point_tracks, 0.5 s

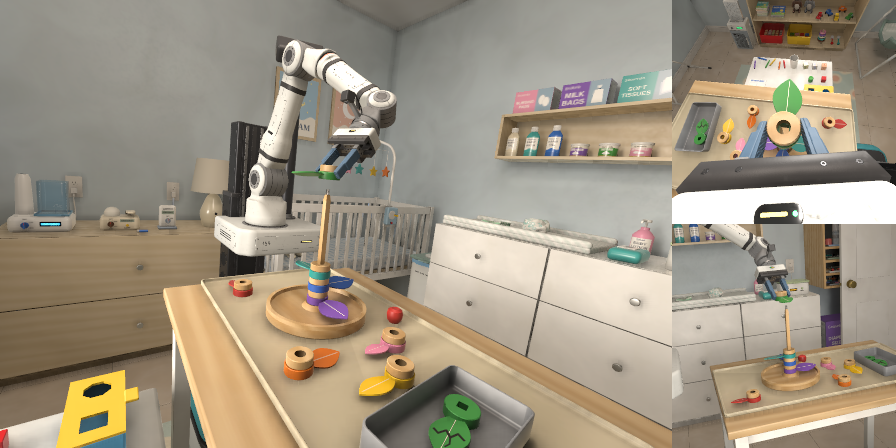R -12 -115 661, -55 74 -38, -72 -19 67, 46. Base. Camera 320, 10 -98 -16
0: (358.4, 135.1, 0.707)
1: (340.5, 171.0, 0.639)
2: (319.0, 168.7, 0.683)
base: (0.000, 0.000, 0.000)

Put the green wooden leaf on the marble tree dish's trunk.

0: (358.6, 136.5, 0.691)
1: (339.0, 173.1, 0.625)
2: (320.1, 171.2, 0.663)
